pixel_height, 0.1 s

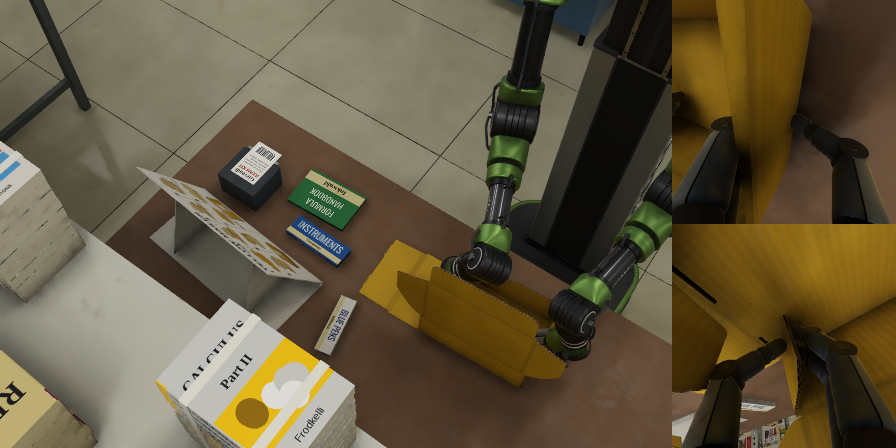R 199 1695 796, -18 94 -28, 48 -16 -86, 0, tips 0 -5 141, 12 12 148, -12 11 147. L 408 1704 699, -34 91 22, 77 41 -50, 4, tips 0 15 142, 12 -7 144, -12 -7 144. Base. Camera 1730, -3 85 52, 100 3 0

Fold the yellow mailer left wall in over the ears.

R440307035508483501505t500497500i500502500m500503499 L539350026499499498496t500473484i500518491m500519490
